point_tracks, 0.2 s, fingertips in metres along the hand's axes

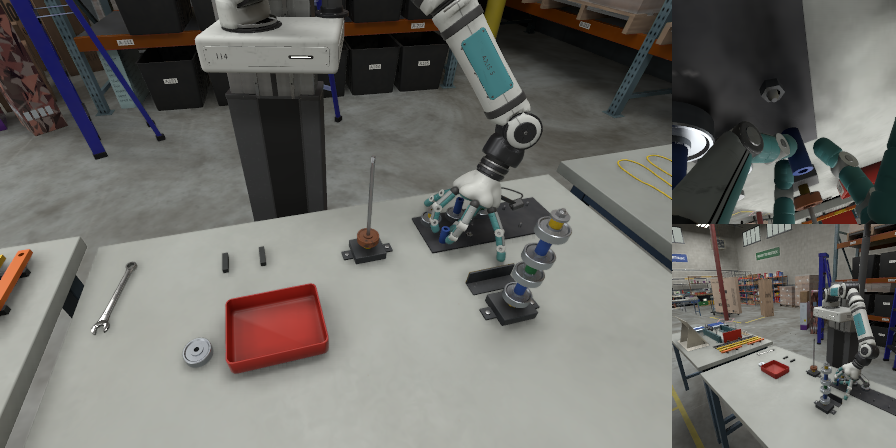R 263 19 799, -40 82 40, -73 -3 -68, 33, tips 0 3 139, 110 -36 130, 20 28 147, -21 28 147, -110 -36 130. Base. Camera 575, -1 -74 -67
0: (479.6, 185.8, 0.751)
1: (455.7, 231.3, 0.817)
2: (443.8, 231.1, 0.781)
3 thumb: (0.000, 0.003, 0.139)
4 index: (0.110, -0.036, 0.130)
5 middle: (0.020, 0.028, 0.147)
6 ring: (-0.021, 0.028, 0.147)
7 little: (-0.110, -0.036, 0.130)
base: (0.000, 0.000, 0.000)

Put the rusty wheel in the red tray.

0: (479.7, 185.8, 0.751)
1: (456.3, 231.3, 0.819)
2: (443.2, 231.1, 0.779)
3 thumb: (0.000, 0.004, 0.139)
4 index: (0.111, -0.036, 0.129)
5 middle: (0.023, 0.032, 0.147)
6 ring: (-0.024, 0.032, 0.147)
7 little: (-0.111, -0.036, 0.129)
